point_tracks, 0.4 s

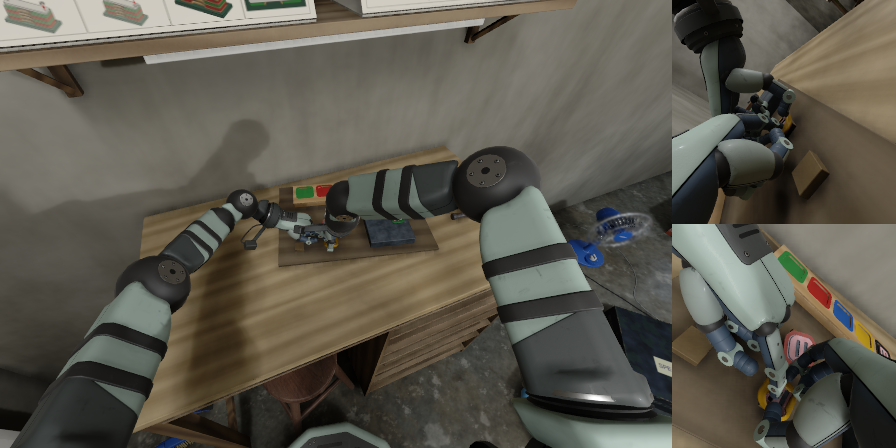R -15 47 729, -11 74 67, 5 -67 75, 15, tips 14 20 89, 14 60 92, 5 36 62, -8 33 55. L -72 48 745, 31 61 73, -95 24 20, 0, tips 27 -65 79, 24 -94 101, 5 -34 54, -8 -32 49. Base. Head -8 48. Camera 591, 0 -67 -74
0: (333.9, 205.4, 0.649)
1: (328.8, 245.8, 0.716)
2: (329.7, 236.2, 0.742)
3: (0.014, 0.020, 0.089)
4: (0.014, 0.060, 0.092)
5: (0.005, 0.036, 0.062)
6: (-0.008, 0.033, 0.055)
10: (289.3, 212.4, 0.657)
11: (305.0, 241.7, 0.747)
12: (311.9, 240.0, 0.743)
13: (0.027, -0.065, 0.079)
14: (0.024, -0.094, 0.101)
15: (0.005, -0.034, 0.054)
16: (-0.008, -0.032, 0.049)
base: (0.000, 0.000, 0.000)
head: (-0.139, 0.837)

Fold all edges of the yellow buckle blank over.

0: (333.8, 205.3, 0.652)
1: (328.8, 245.8, 0.718)
2: (329.7, 235.8, 0.746)
3: (0.014, 0.018, 0.091)
4: (0.014, 0.059, 0.092)
6: (-0.008, 0.034, 0.056)
10: (289.5, 212.3, 0.661)
11: (305.1, 241.5, 0.750)
12: (312.0, 239.9, 0.746)
13: (0.027, -0.065, 0.080)
14: (0.021, -0.060, 0.105)
15: (0.005, -0.034, 0.055)
